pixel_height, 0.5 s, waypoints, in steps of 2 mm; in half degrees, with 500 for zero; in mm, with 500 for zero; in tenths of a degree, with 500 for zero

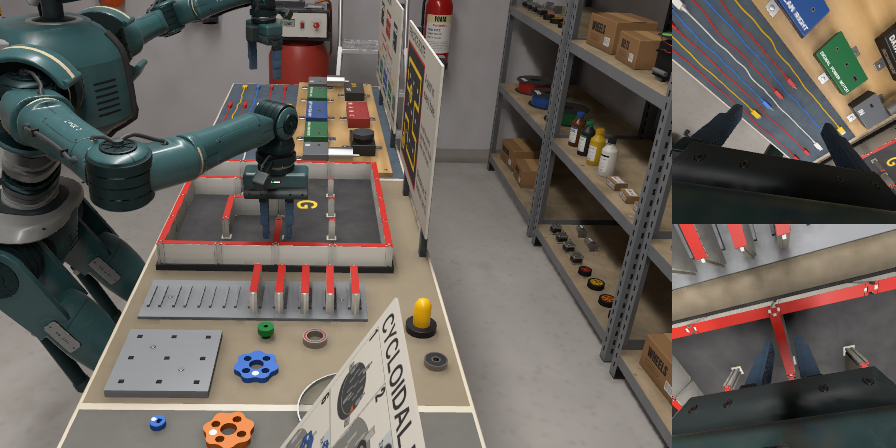R -92 546 1063, 0 100 0, -100 0 -2, 29. L -177 410 1724, 0 100 0, 59 0 -81, 110. Base. Camera 1448, 1 45 90, 100 -3 0

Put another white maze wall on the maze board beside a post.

R270221470500500500500 L264068519
